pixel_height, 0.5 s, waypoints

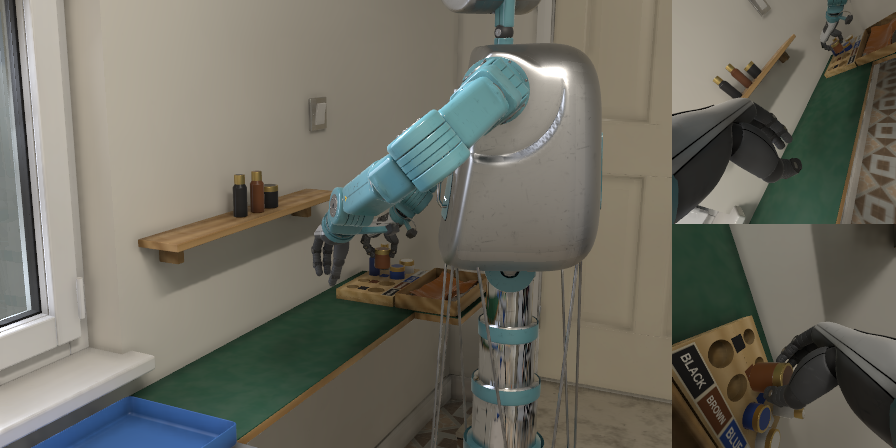R 123 554 2180, 12 87 48, -96 -2 28, 37, tips 15 21 124, 22 71 125, 4 73 125. L -17 435 1547, -10 97 24, 36 26 -90, 26, tips 15 -27 124, 21 -67 125, 4 -68 125. Base. Camera 678, 0 21 98, 100 1 0

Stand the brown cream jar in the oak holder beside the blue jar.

R385264084500513500486t500512498i500493499m500494498 L328273243500500500501t500500500i500500500m500500500 B500500500
